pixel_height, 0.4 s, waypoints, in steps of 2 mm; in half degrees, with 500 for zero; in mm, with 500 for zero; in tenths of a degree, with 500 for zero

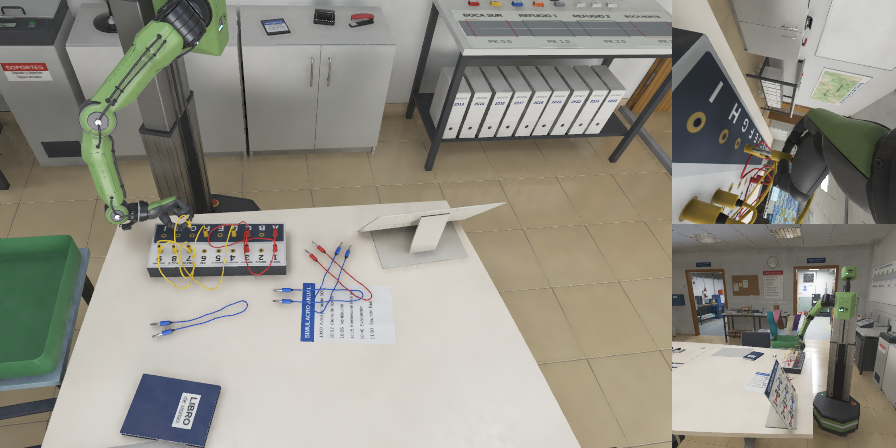R -366 1225 975, 85 41 -33, 39 -8 92, 2, tips 18 34 106, 19 57 108, 6 45 63, -10 44 56. Base. Camera 1358, 6 77 63, 100 -8 0

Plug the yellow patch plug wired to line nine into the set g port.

R191226057501509501498t501510495i501491495m500500500r500499500 B500500500
